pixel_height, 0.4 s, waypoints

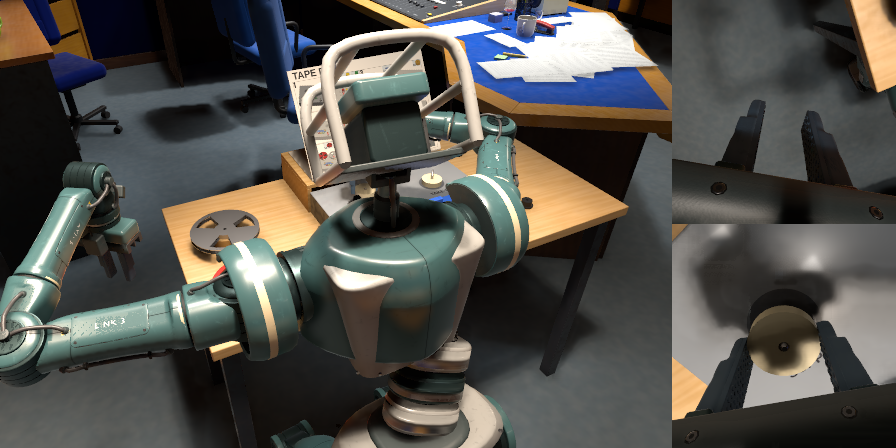R 63 728 1161, 0 100 0, 100 0 2, 53. L -431 660 762, 0 100 1, 97 0 -25, 32. Base. Camera 838, -1 59 81, 100 2 0

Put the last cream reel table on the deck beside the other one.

R365189108500500500490 L120271178 B500500500
